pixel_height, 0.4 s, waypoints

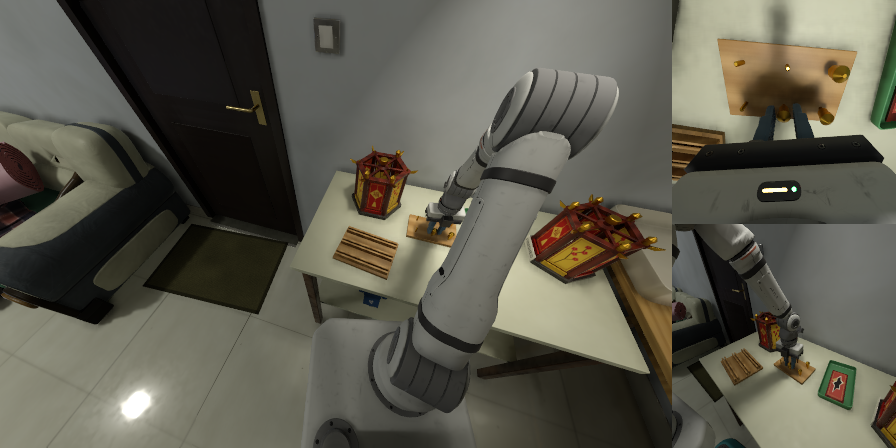R 361 660 488, 0 100 1, 99 0 -14, 25. Base. Camera 706, 0 79 62, 100 0 0

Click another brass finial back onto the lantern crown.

R434229048500500500475 B500500500
